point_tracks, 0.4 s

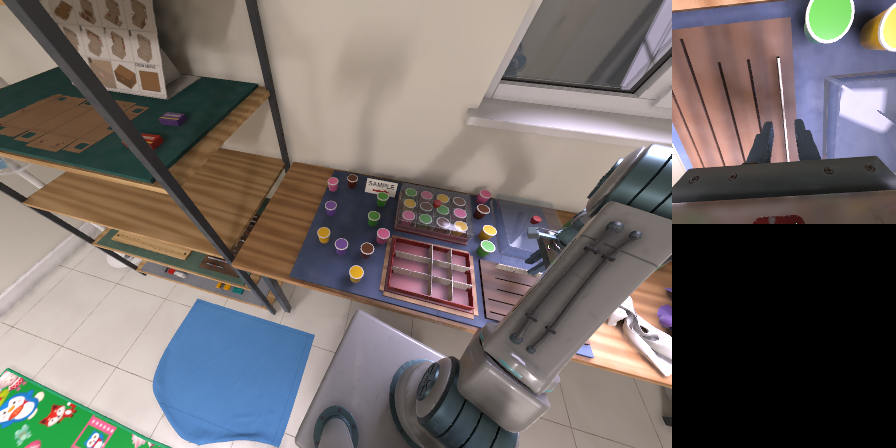R 617 133 706, 1 59 80, 27 -78 57, 26. Base. Camera 724, 0 -59 -81
0: (561.5, 245.6, 0.609)
1: (532.7, 271.8, 0.692)
2: (529.2, 258.8, 0.719)
base: (0.000, 0.000, 0.000)

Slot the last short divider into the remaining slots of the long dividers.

0: (553.8, 250.6, 0.631)
1: (526.7, 275.4, 0.714)
2: (523.6, 262.6, 0.741)
